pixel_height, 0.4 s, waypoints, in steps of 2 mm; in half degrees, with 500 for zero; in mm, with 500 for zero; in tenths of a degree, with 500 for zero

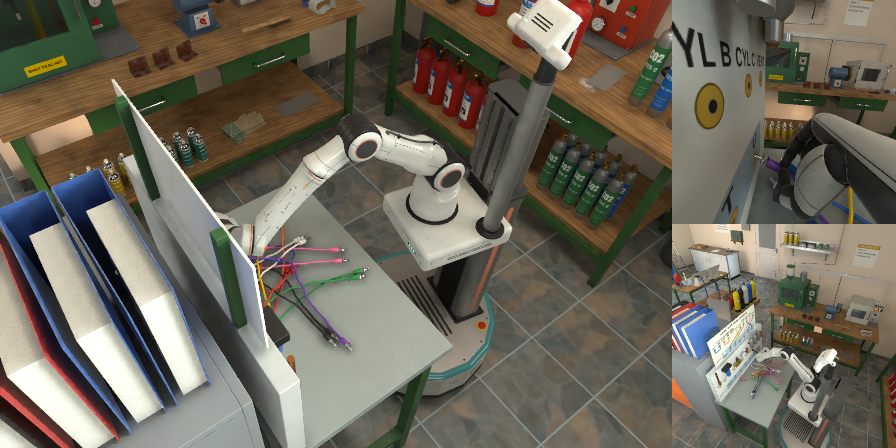R -420 1366 1041, -56 83 -3, -34 -20 92, 0, tips 23 55 156, 26 75 157, 10 64 89, -15 62 79, -31 59 72. Base. Camera 1409, 1 77 64, 100 -1 0

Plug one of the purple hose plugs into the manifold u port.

R195244023500489497500t503518490i503486492m500500500r500500499l501500500 B500500500
